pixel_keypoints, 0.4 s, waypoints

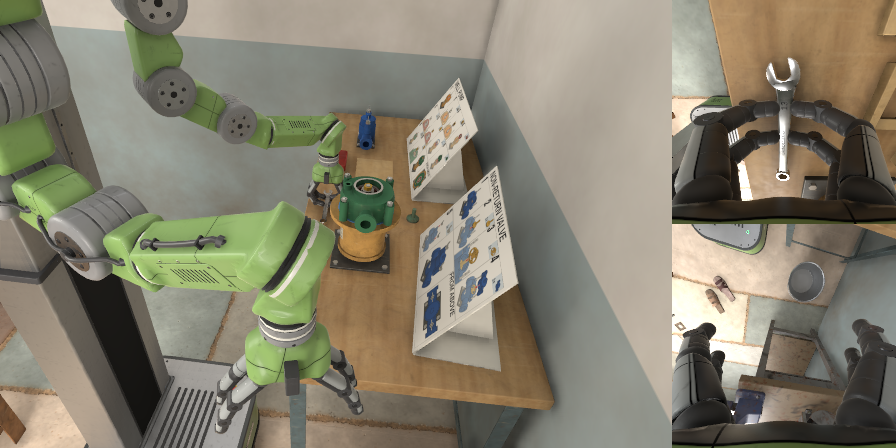R -58 225 563, -5 79 61, 98 -6 17, 126, tips 18 -82 142, 18 82 142, -18 82 142, -18 -82 142. L -29 -65 1410, -5 78 62, 99 10 -4, 9, tips 19 13 129, 18 -12 131, -18 -12 131, -18 12 130. Base. Camera 836, 5 -78 -62

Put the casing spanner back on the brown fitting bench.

R451676500t500499500i500500500m500500500r500500500 L491419500492468500486467500t499486493i500526475m500523485r499474476
